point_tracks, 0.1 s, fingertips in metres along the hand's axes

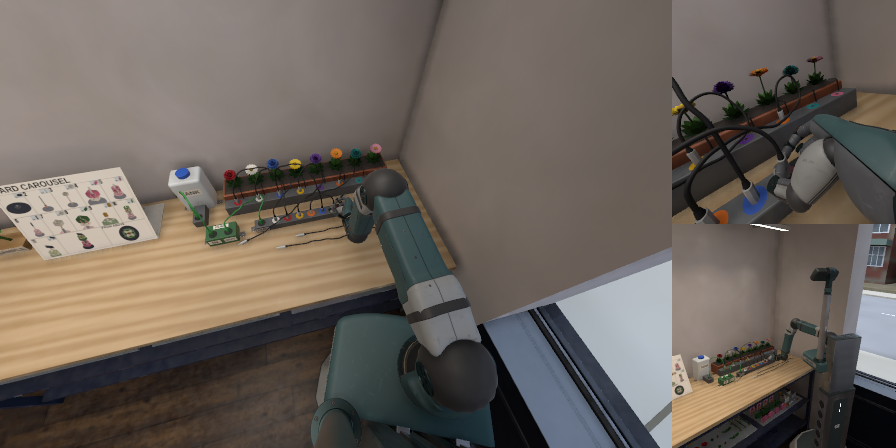R -15 -81 1055, -71 -10 70, 54 -71 44, 2, tips 19 34 106, 20 57 107, 6 45 62. Base. Head 10 57. Camera 894, 0 -54 -84
0: (352.6, 205.6, 0.971)
1: (330.1, 205.9, 1.050)
2: (332.9, 202.4, 1.060)
3 thumb: (0.019, 0.034, 0.106)
4 index: (0.020, 0.057, 0.107)
5 middle: (0.006, 0.045, 0.062)
base: (0.000, 0.000, 0.000)
head: (0.172, 0.998)

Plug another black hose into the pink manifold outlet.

0: (352.5, 206.3, 0.974)
1: (330.2, 206.4, 1.053)
2: (332.7, 203.2, 1.062)
3 thumb: (0.019, 0.047, 0.101)
4 index: (0.021, 0.043, 0.099)
